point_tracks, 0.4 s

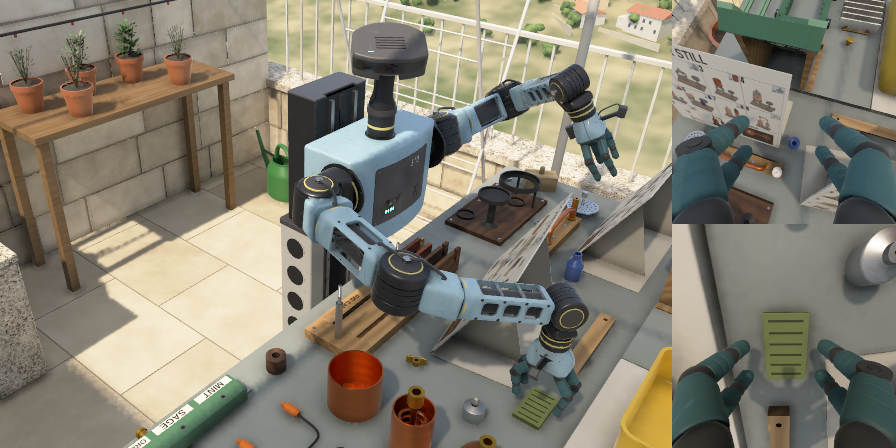R 407 337 1306, -3 85 52, -78 -35 52, 70, tips 19 -43 131, 19 43 131, -19 43 131, -19 -43 131. L 642 -142 1563, 50 81 30, -38 52 -77, 72, tips 19 44 131, 19 -44 131, -19 -44 131, -19 44 131. Base. Camera 1008, 3 -85 -53
0: (552.3, 347.5, 1.243)
1: (561.6, 404.1, 1.283)
2: (519.1, 382.1, 1.330)
3: (0.019, -0.043, 0.131)
4: (0.019, 0.043, 0.131)
5: (-0.019, 0.043, 0.131)
6: (-0.019, -0.043, 0.131)
10: (585.3, 120.1, 1.527)
11: (603.7, 172.3, 1.528)
12: (606.1, 154.8, 1.599)
13: (0.019, 0.044, 0.131)
14: (0.019, -0.044, 0.131)
15: (-0.019, -0.044, 0.131)
16: (-0.019, 0.044, 0.131)
base: (0.000, 0.000, 0.000)

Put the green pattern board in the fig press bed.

0: (551.0, 352.6, 1.249)
1: (560.5, 408.9, 1.289)
2: (518.0, 386.7, 1.336)
13: (0.019, 0.045, 0.131)
